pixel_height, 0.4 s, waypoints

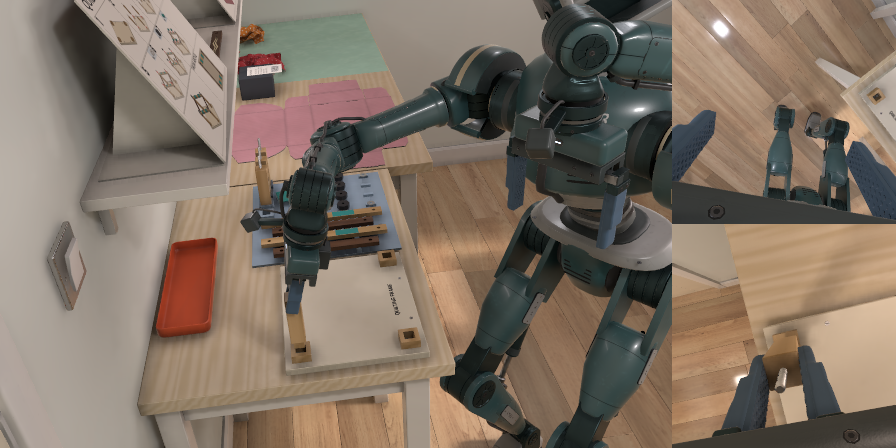R -129 700 855, -25 97 -1, -8 -1 100, 25. L 225 442 662, 0 100 0, -65 0 76, 110. Base. Camera 840, -4 55 84, 100 8 0

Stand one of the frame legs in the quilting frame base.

R293304131500499500475 L558215398 B500500500
